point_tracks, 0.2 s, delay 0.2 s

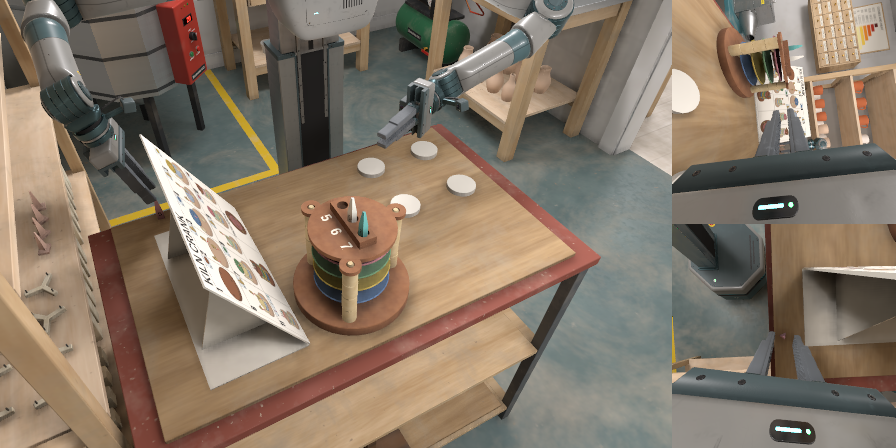R -421 -73 1106, 30 61 73, 30 67 -68, 34. L 108 -190 1094, -63 59 -51, -4 -68 -73, 14. Base. Camera 1640, -1 -71 -70
0: (113.5, 152.4, 1.018)
1: (146.9, 183.1, 1.124)
2: (147.8, 198.2, 1.088)
10: (413.3, 111.7, 1.155)
11: (383.7, 131.1, 1.082)
12: (383.2, 143.3, 1.107)
base: (0.000, 0.000, 0.000)

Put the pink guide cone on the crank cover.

0: (118.7, 159.5, 1.037)
1: (151.0, 189.4, 1.143)
2: (152.0, 204.3, 1.106)
10: (413.2, 111.7, 1.155)
11: (383.6, 131.0, 1.082)
12: (383.1, 143.3, 1.107)
